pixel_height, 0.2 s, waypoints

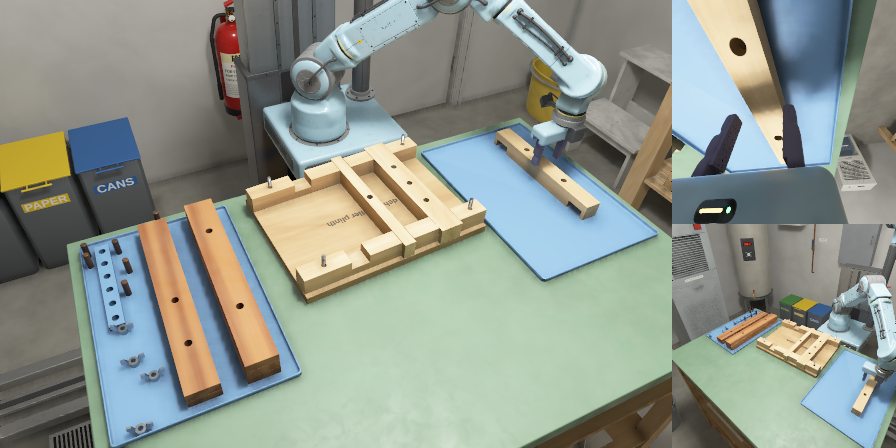R 509 755 1022, 0 100 0, 91 0 42, 51. Base. Camera 821, 0 69 72, 100 0 0

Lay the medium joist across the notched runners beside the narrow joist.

R551162040 B500501500
